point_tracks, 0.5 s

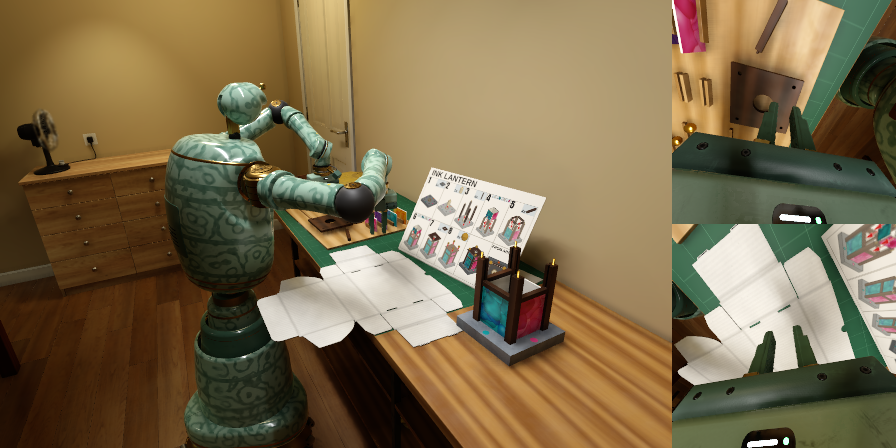R 131 17 1310, 6 92 39, 99 -9 7, 26. L -43 -75 1588, 5 91 40, -89 22 -39, 18. Base. Camera 660, -6 -92 -39
0: (376.2, 192.0, 1.263)
1: (369.7, 229.3, 1.308)
2: (384.2, 227.9, 1.311)
10: (321.6, 172.5, 1.540)
11: (319.1, 204.2, 1.581)
12: (328.1, 202.1, 1.596)
base: (0.000, 0.000, 0.000)

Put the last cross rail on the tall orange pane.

0: (376.0, 191.9, 1.263)
1: (369.5, 229.2, 1.308)
2: (384.0, 227.8, 1.311)
10: (321.3, 172.5, 1.540)
11: (318.9, 204.1, 1.580)
12: (327.9, 202.1, 1.595)
base: (0.030, 0.008, -0.004)
